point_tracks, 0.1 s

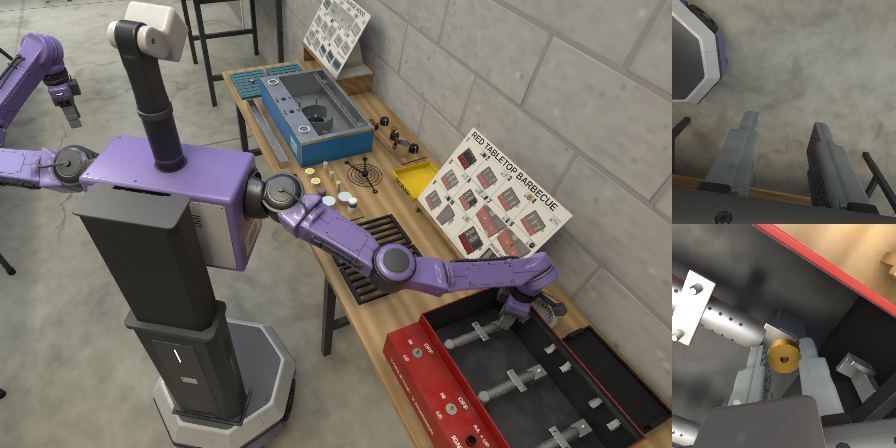R 445 251 1112, -5 69 73, 42 -64 64, 26. L -777 -312 1256, -5 68 73, -44 -67 60, 40. Base. Camera 1052, 5 -69 -73
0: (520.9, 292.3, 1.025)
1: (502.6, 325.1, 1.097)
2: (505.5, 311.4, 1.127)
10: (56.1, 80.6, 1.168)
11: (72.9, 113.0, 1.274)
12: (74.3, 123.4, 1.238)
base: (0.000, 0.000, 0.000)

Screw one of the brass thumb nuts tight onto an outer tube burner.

0: (520.9, 292.2, 1.025)
1: (498.6, 321.4, 1.104)
2: (509.4, 314.8, 1.120)
10: (56.2, 80.6, 1.168)
11: (73.0, 112.9, 1.274)
12: (74.4, 123.4, 1.238)
